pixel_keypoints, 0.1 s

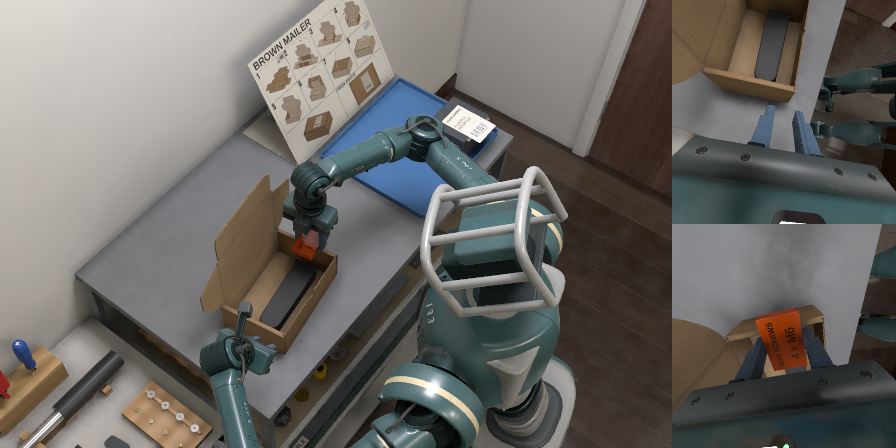R -56 33 1906, -1 59 81, 88 39 -27, 49. L -149 246 1739, 28 3 96, 88 40 -26, 26. Base. Camera 1666, 2 -60 -80

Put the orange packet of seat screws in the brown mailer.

R460502484449542485473558486 L404690500 B500500500
